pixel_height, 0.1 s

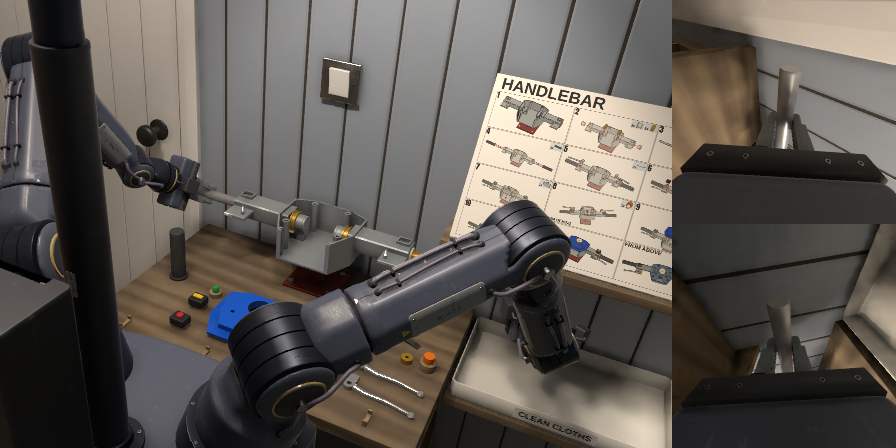R 409 709 1029, -2 16 99, -7 98 -16, 21. L -235 708 1317, 56 55 62, 24 -82 52, 21. Base. Camera 850, 4 50 86, 100 -9 0

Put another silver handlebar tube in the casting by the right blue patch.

R511286141500500501479 L213194142500500499479
